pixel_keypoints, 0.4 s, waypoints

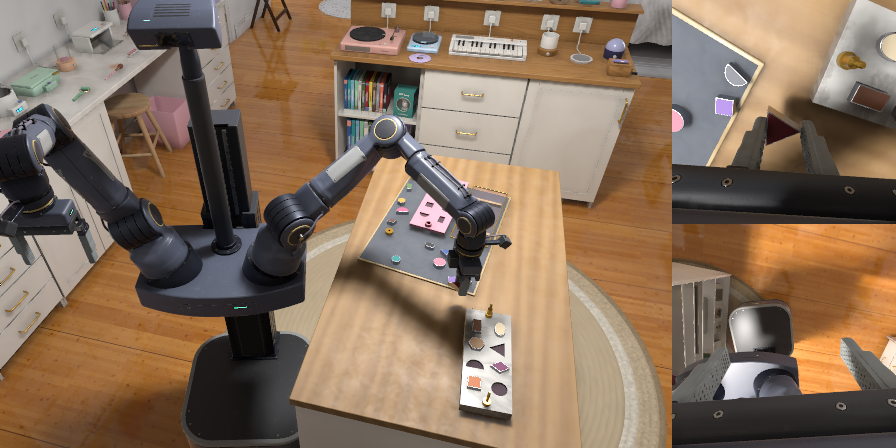R -524 62 1020, 1 76 65, -100 2 0, 110. L 325 158 1390, 1 76 65, 1 65 -76, 33. Base. Camera 1983, -1 -76 -65

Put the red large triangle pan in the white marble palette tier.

R202473500 L661593432654648444650638426 B500500500
